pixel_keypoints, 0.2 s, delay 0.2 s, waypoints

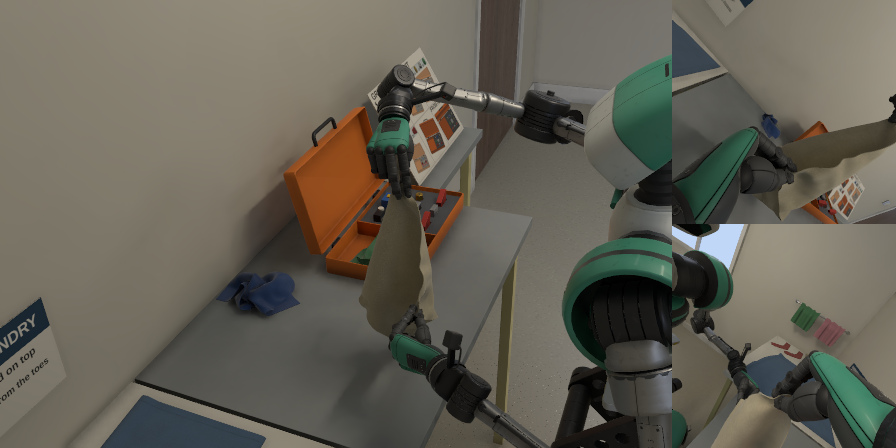R 123 -61 1388, 12 98 14, -28 17 -94, 0, tips 14 40 125, 24 48 125, 6 50 126, -10 43 56, -22 42 51. L 145 167 1407, 18 -54 82, 97 -4 -24, 0, tips 14 -41 126, 25 -48 125, 4 -49 126, -10 -42 56, -22 -42 51. Base. Camera 1838, -6 -86 -51

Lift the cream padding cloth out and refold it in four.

R564352511572449508567451509t502518493i498494498m499491495r500500500l501499501 L561687479577632485566630485t502478492i496508496m501510495r500500500l501501501 B500500500
